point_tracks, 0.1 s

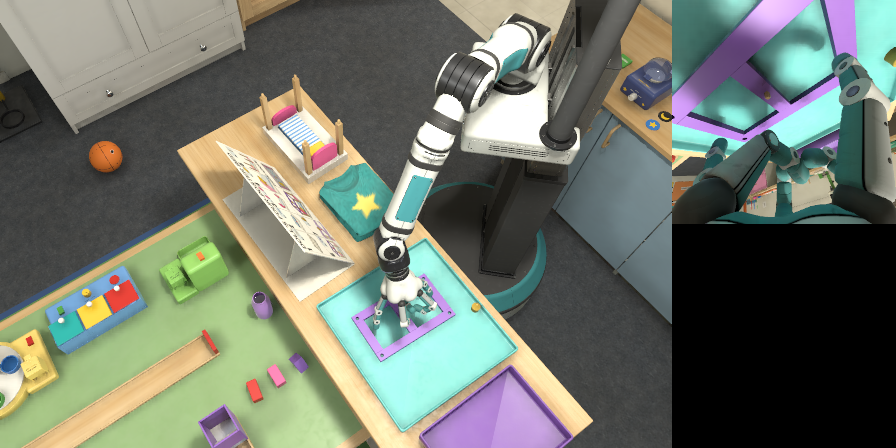R 191 237 1522, 26 76 59, 46 45 -77, 39, tips 0 28 100, 85 -27 147, 16 22 108, -16 22 108, -86 -28 147. Base. Camera 1518, -3 -48 -87
0: (399.1, 281.2, 1.450)
1: (401.7, 307.1, 1.544)
2: (414.2, 319.8, 1.499)
3: (0.000, 0.028, 0.100)
4: (0.085, -0.027, 0.147)
5: (0.016, 0.022, 0.108)
6: (-0.016, 0.022, 0.108)
7: (-0.086, -0.028, 0.147)
base: (0.000, 0.000, 0.000)

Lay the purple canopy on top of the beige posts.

0: (398.9, 282.7, 1.455)
1: (401.6, 308.5, 1.549)
2: (414.0, 321.1, 1.503)
4: (0.085, -0.028, 0.147)
6: (-0.016, 0.021, 0.109)
7: (-0.085, -0.028, 0.147)
